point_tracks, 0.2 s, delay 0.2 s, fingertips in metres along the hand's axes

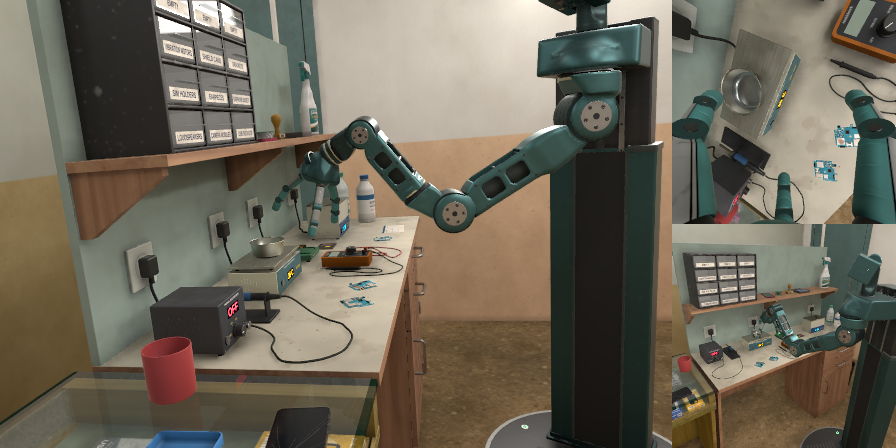R -66 -15 1218, -27 92 30, 90 35 -25, 148, tips 0 -84 152, 73 42 153, -73 42 153. Camera 1149, -8 -98 -18
0: (320.2, 168.8, 1.182)
1: (276.2, 204.7, 1.239)
2: (339.0, 229.1, 1.196)
3 thumb: (0.000, -0.084, 0.152)
4 index: (0.073, 0.042, 0.153)
5 middle: (-0.073, 0.042, 0.153)

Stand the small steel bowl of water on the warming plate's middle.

done
